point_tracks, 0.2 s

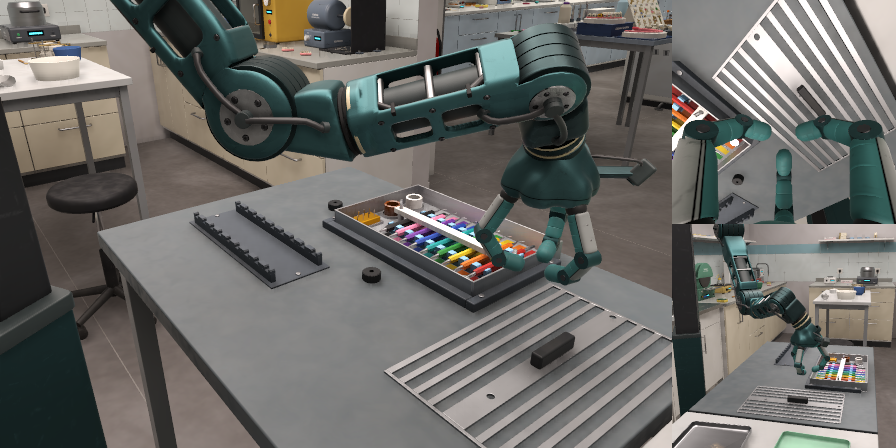R 228 54 634, 2 91 42, -58 35 -73, 30, tips 0 -24 136, 20 12 136, -20 11 136. Base. Camera 402, -2 -91 -42
0: (550.2, 170.1, 0.584)
1: (542.6, 261.2, 0.653)
2: (528.3, 279.5, 0.616)
3: (0.000, -0.024, 0.136)
4: (0.020, 0.012, 0.136)
5: (-0.020, 0.011, 0.136)
base: (0.000, 0.000, 0.000)

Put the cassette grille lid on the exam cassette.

0: (563.0, 191.0, 0.552)
1: (549.8, 283.2, 0.623)
2: (542.9, 306.6, 0.581)
4: (0.021, 0.013, 0.136)
5: (-0.021, 0.012, 0.136)
